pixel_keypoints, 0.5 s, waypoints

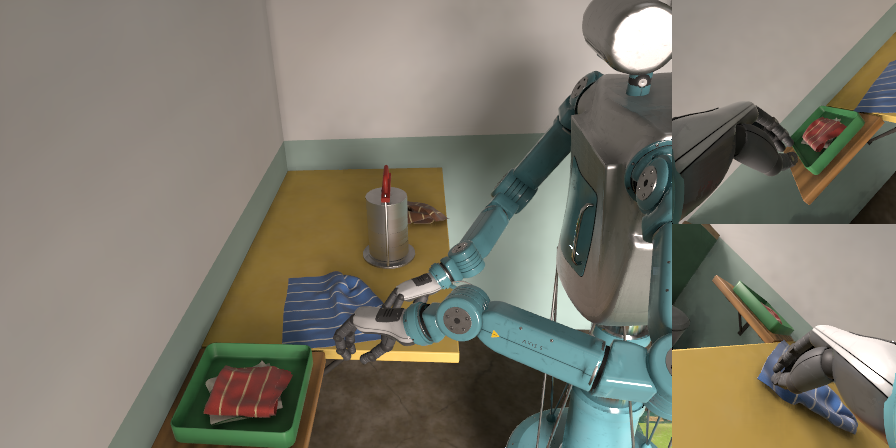R 142 233 1307, -38 86 33, -88 -23 -41, 0, tips 15 40 124, 21 56 126, 4 55 125. L 39 221 947, -31 75 58, 89 45 -11, 11, tips 15 -36 123, 21 -60 125, 4 -63 125. Base. Camera 865, -8 -87 -48

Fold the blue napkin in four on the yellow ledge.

R601568526585634523577632518t499492501i500500500m500500500 L537616563520683564509672566t500503501i500499500m501502500 B500500500
